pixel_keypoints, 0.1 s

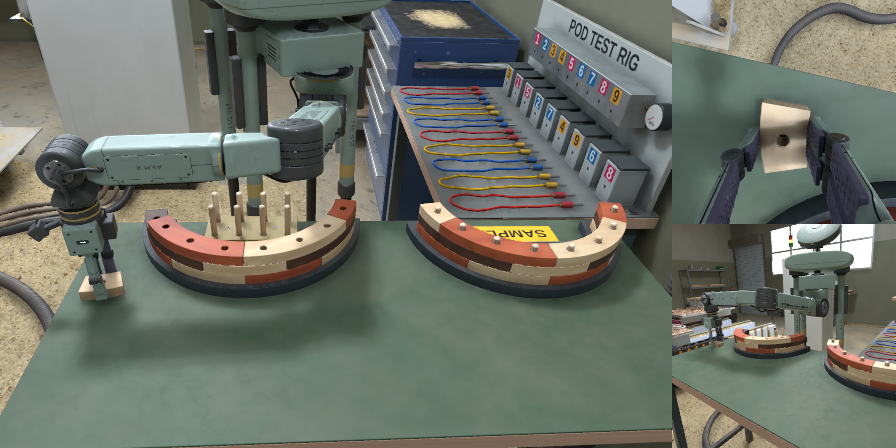R -429 105 931, -3 82 57, -27 -56 78, 46. Base. Camera 636, 4 -82 -58

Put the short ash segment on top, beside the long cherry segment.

R251503499265597503269568495 B500500500
